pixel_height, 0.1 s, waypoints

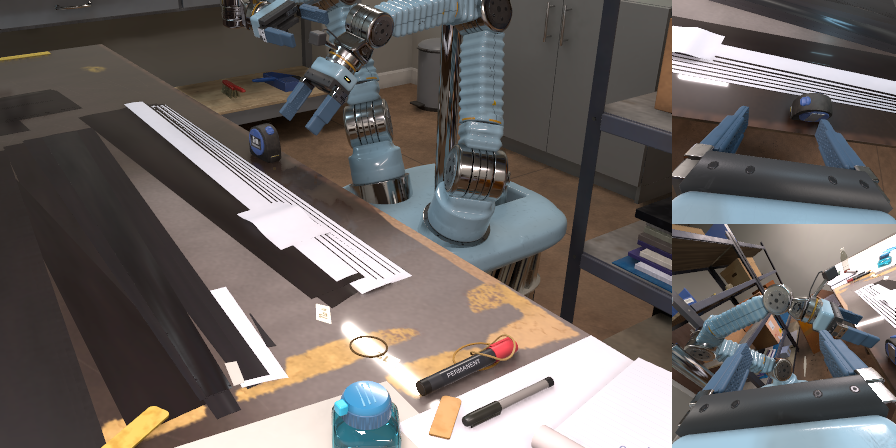R -67 316 1581, 73 7 -68, -66 31 -68, 94. L -74 445 1370, -60 71 -37, -52 -1 85, 94. Camera 528, -1 44 90, 100 2 0

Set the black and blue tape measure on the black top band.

R306027213500500500500 L280118074498511500500
